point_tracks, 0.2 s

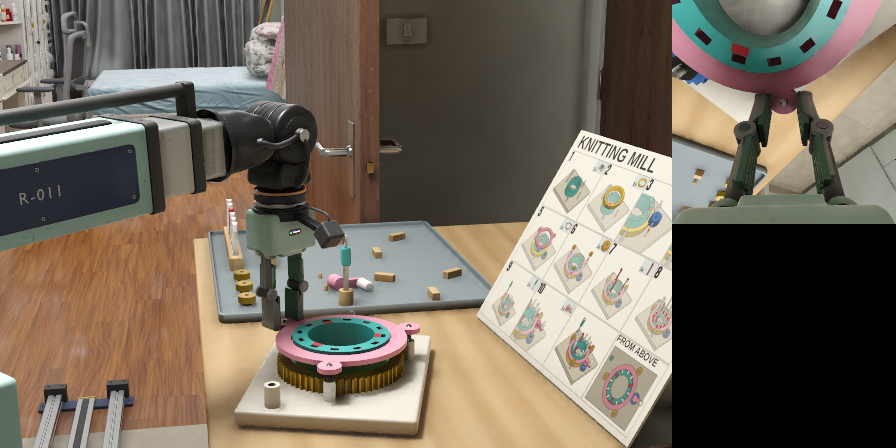R -66 112 1230, 1 97 24, -73 17 -66, 24. Base. Camera 479, -1 -97 -24
0: (279.7, 218.9, 1.201)
1: (295.3, 308.7, 1.245)
2: (268.2, 316.9, 1.215)
base: (0.000, 0.000, 0.000)

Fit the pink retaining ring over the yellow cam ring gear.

0: (279.2, 223.6, 1.203)
1: (287.8, 315.4, 1.238)
2: (275.5, 319.2, 1.225)
